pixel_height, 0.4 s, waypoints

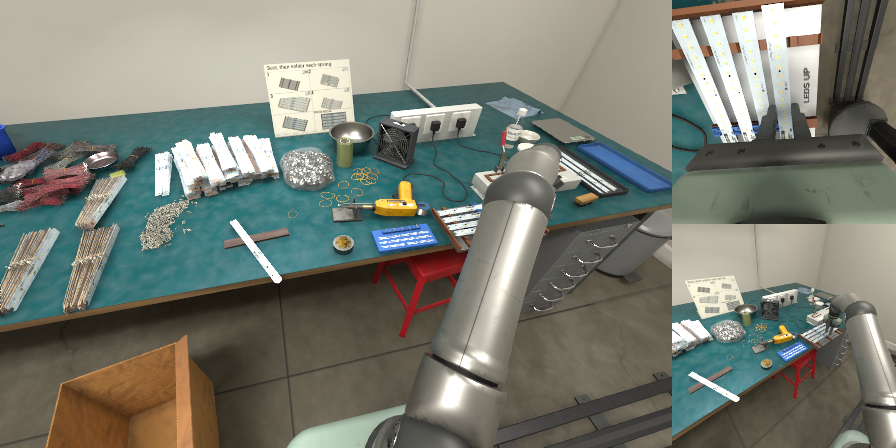R 511 608 627, -1 100 0, 22 0 -98, 20. Base. Camera 641, 0 70 72, 100 0 0

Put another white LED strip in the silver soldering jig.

R503223028500501500515
